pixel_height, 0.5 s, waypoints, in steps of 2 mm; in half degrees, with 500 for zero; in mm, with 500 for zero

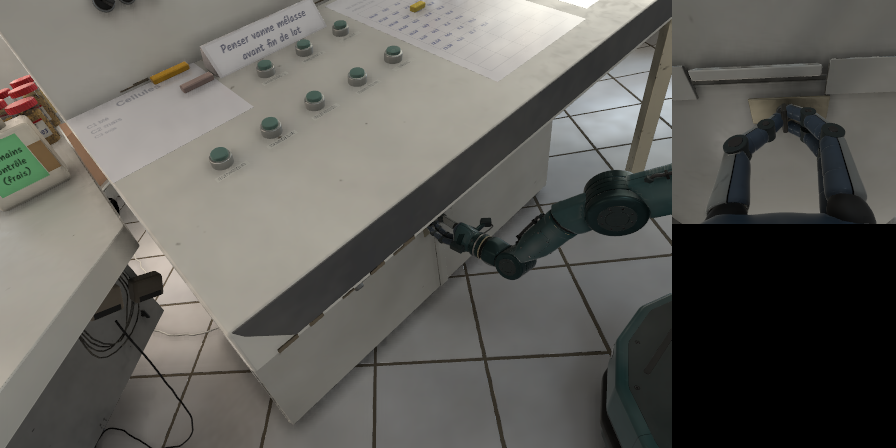R 83 690 782, -64 0 77, 0 100 0, 0, tips 0 -6 121, 10 7 123, -10 8 123. Camera 1025, -16 62 77, 97 25 0

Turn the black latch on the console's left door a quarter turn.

R433223167495500507500t500529479i500476486m500475486
